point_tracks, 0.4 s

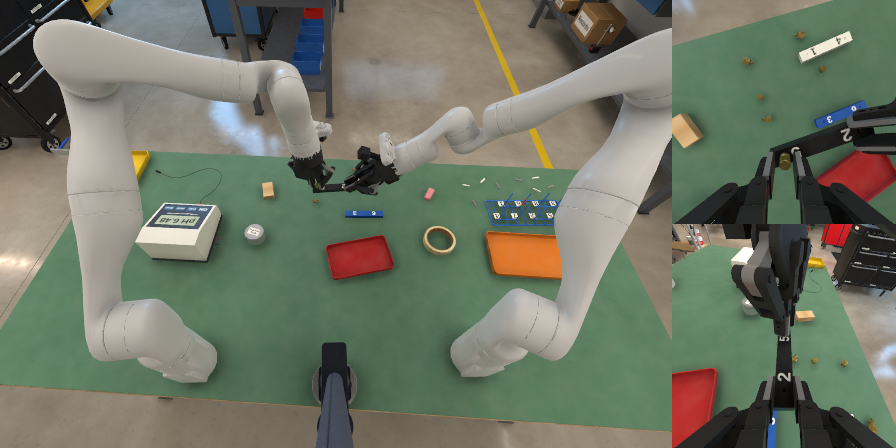R 47 -116 881, -76 30 58, 0 -89 46, 19. L -57 -120 876, 13 46 88, 92 27 -27, 20. Camera 814, 0 -56 -83
0: (388.1, 164.5, 0.812)
1: (351.8, 187.7, 0.872)
2: (351.5, 176.3, 0.890)
10: (305.8, 152.1, 0.771)
11: (321.3, 181.8, 0.871)
12: (308.4, 178.5, 0.882)

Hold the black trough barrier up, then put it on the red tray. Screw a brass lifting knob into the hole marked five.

0: (388.0, 164.6, 0.812)
1: (351.6, 184.9, 0.876)
2: (351.4, 179.0, 0.886)
10: (306.1, 152.6, 0.770)
11: (321.9, 181.7, 0.871)
12: (308.1, 179.6, 0.881)
